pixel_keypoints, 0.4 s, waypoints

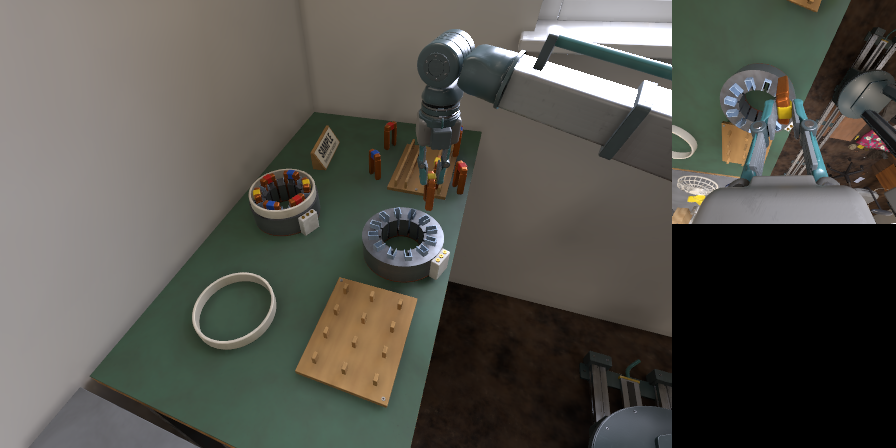R 192 -98 725, 9 70 71, 99 -2 -10, 19. Base. Camera 620, -9 -70 -70

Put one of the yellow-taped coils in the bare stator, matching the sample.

R603365459587449458603442470 B500500500
